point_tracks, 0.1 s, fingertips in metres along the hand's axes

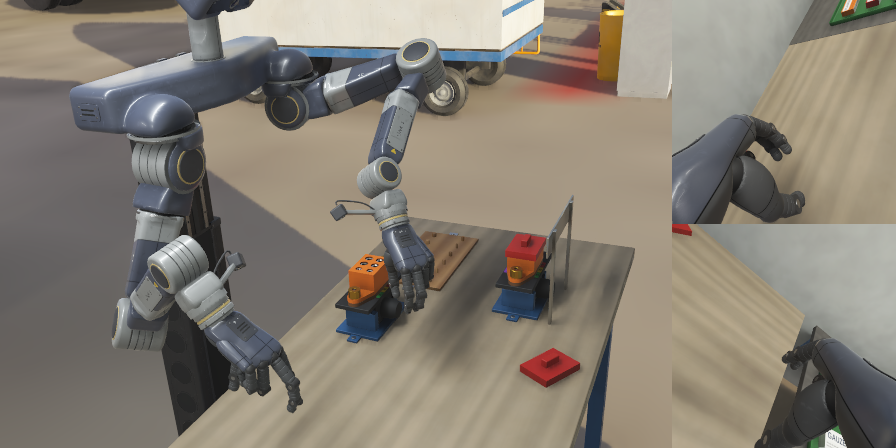R -111 257 1082, 7 91 40, 88 13 -45, 95, tips 15 -8 124, 23 102 126, 6 102 126, -10 40 66, -21 39 59. L 129 143 1342, 7 91 40, -40 -34 85, 45, tips 15 -15 125, 23 -76 126, 6 -75 125, -10 -40 66, -21 -40 59. Base. Camera 1668, -7 -91 -40
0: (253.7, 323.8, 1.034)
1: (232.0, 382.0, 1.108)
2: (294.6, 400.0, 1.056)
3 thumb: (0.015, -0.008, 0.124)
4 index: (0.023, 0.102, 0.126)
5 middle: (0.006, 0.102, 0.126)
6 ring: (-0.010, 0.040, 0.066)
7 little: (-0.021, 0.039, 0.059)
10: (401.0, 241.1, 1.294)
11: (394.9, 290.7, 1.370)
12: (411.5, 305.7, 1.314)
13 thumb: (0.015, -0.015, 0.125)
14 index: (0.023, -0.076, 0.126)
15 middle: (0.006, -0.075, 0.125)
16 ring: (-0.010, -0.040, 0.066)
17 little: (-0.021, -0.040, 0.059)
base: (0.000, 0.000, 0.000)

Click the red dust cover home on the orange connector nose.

0: (253.7, 323.9, 1.034)
1: (232.1, 382.1, 1.108)
2: (294.7, 400.1, 1.056)
5 middle: (0.006, 0.101, 0.126)
6 ring: (-0.010, 0.040, 0.065)
7 little: (-0.021, 0.039, 0.060)
10: (429.2, 244.6, 1.285)
11: (422.9, 296.0, 1.355)
12: (437.7, 307.7, 1.312)
13 thumb: (0.015, -0.024, 0.125)
14 index: (0.023, -0.071, 0.126)
15 middle: (0.006, -0.070, 0.125)
17 little: (-0.022, -0.040, 0.058)
